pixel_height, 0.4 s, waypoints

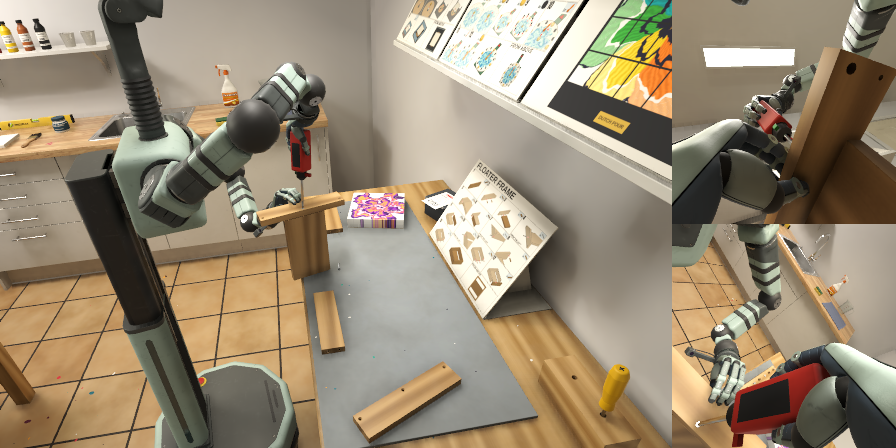R -129 413 1046, -2 100 -2, -41 1 91, 31, tips -7 17 100, 21 55 104, 7 64 105, -12 61 101. L -156 583 1060, 73 -9 -68, 7 100 -6, 12, tips 12 -24 105, 18 -48 105, 4 -49 104, -10 -48 100. Base. Camera 816, -3 53 85, 100 7 0

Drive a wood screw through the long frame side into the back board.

R298156389500500500485t524549475i495475489m497480493r502494499 L294204234499501500489t509460477i498524487m500507497r500502499 B500500500
